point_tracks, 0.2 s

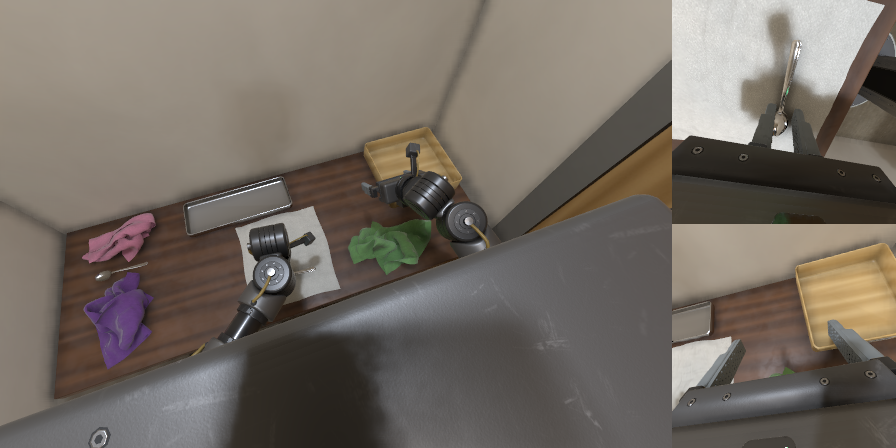R 132 -113 771, -24 -28 93, 94 -29 16, 110. L -138 133 803, 0 46 89, 30 85 -43, 22. Base. Camera 820, 0 -46 -89
0: (406.9, 187.4, 0.659)
1: (362.4, 186.6, 0.761)
2: (407.9, 173.1, 0.781)
10: (276.7, 256.1, 0.696)
11: (286.2, 279.0, 0.794)
12: (282.6, 264.7, 0.812)
base: (0.000, 0.000, 0.000)

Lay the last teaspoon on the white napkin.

0: (406.8, 187.4, 0.659)
1: (362.3, 186.6, 0.761)
2: (407.8, 173.1, 0.781)
10: (261.3, 250.5, 0.678)
11: (272.9, 274.7, 0.775)
12: (269.6, 260.2, 0.793)
